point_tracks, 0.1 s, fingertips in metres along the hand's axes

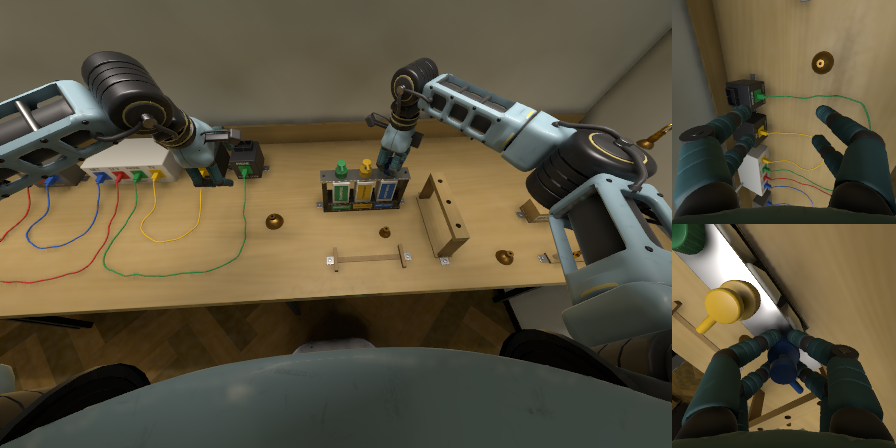R 150 -156 620, 0 53 85, 54 -71 45, 6, tips 19 -11 130, 19 11 130, -19 12 130, -19 -13 130. L -255 -131 493, -2 12 99, 5 99 -11, 66, tips 19 41 131, 19 -42 131, -19 -42 131, -19 41 131. Base. Camera 600, 0 -53 -85
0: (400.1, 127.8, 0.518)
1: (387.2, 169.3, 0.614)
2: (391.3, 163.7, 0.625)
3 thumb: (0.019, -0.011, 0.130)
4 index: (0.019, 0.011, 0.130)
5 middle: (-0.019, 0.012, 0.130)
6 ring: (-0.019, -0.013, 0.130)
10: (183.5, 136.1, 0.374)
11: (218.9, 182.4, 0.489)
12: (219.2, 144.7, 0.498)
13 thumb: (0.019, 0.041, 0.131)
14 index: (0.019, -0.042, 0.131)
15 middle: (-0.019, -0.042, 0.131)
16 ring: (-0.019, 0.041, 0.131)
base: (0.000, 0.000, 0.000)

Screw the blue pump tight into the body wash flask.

0: (400.5, 127.6, 0.518)
1: (386.3, 167.3, 0.617)
2: (392.6, 165.4, 0.621)
3 thumb: (0.019, -0.002, 0.126)
4 index: (0.019, -0.003, 0.123)
5 middle: (-0.019, -0.002, 0.123)
6 ring: (-0.019, 0.003, 0.123)
10: (183.4, 136.0, 0.374)
11: (219.0, 182.2, 0.488)
12: (219.1, 144.7, 0.498)
13 thumb: (0.019, 0.042, 0.132)
15 middle: (-0.019, -0.041, 0.131)
